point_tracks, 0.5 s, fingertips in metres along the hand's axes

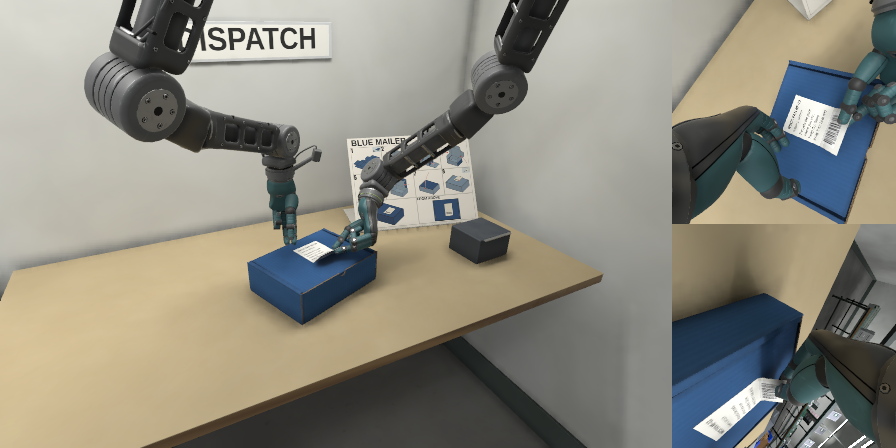R 7 59 974, -83 50 -22, 55 74 -39, 0, tips 15 41 124, 17 50 125, 6 45 63, -10 43 56. L -105 30 941, 10 97 -21, 14 -22 -97, 49, tips 15 -15 124, 23 -79 125, 6 -79 125, -10 -40 66. Base. Camera 577, 0 -90 -43
0: (378.2, 222.2, 1.001)
1: (335.6, 244.2, 0.978)
2: (340.2, 250.5, 0.970)
3 thumb: (0.015, 0.041, 0.124)
4 index: (0.017, 0.050, 0.125)
5 middle: (0.006, 0.045, 0.063)
6 ring: (-0.010, 0.043, 0.056)
10: (285.9, 186.6, 0.966)
11: (290.2, 232.9, 0.907)
12: (289.3, 238.6, 0.974)
13 thumb: (0.015, -0.015, 0.124)
14 index: (0.023, -0.079, 0.125)
15 middle: (0.006, -0.079, 0.125)
16 ring: (-0.010, -0.040, 0.066)
base: (0.000, 0.000, 0.000)

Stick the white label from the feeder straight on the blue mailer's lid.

0: (378.7, 222.0, 1.001)
1: (336.0, 244.0, 0.978)
2: (340.6, 250.4, 0.971)
3 thumb: (0.019, 0.057, 0.118)
4 index: (0.020, 0.033, 0.118)
10: (301.5, 189.6, 0.958)
11: (300.4, 241.7, 0.931)
12: (302.6, 238.6, 1.000)
14 index: (0.024, -0.080, 0.125)
15 middle: (0.007, -0.079, 0.125)
16 ring: (-0.010, -0.040, 0.065)
